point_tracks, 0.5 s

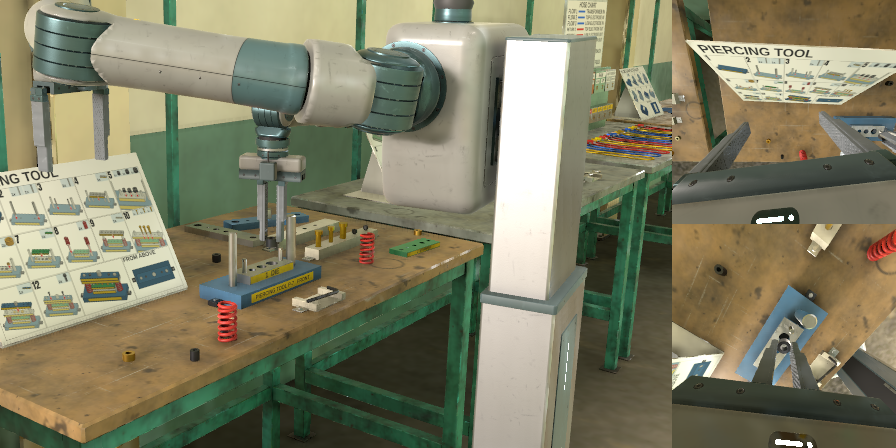R -133 22 1820, -3 97 24, 98 7 -17, 23. L -459 -115 1543, -2 97 24, 45 -21 87, 128. Base. Camera 579, 3 -97 -24
0: (271.4, 176.7, 1.791)
1: (260.8, 233.0, 1.824)
2: (281.0, 234.5, 1.817)
10: (70.2, 88.8, 1.514)
11: (102.1, 151.9, 1.608)
12: (42.5, 164.0, 1.479)
base: (0.000, 0.000, 0.000)

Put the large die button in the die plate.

0: (271.6, 183.7, 1.796)
1: (266.4, 240.1, 1.827)
2: (275.8, 240.8, 1.823)
10: (70.3, 88.7, 1.514)
11: (102.2, 151.8, 1.608)
12: (42.6, 163.9, 1.479)
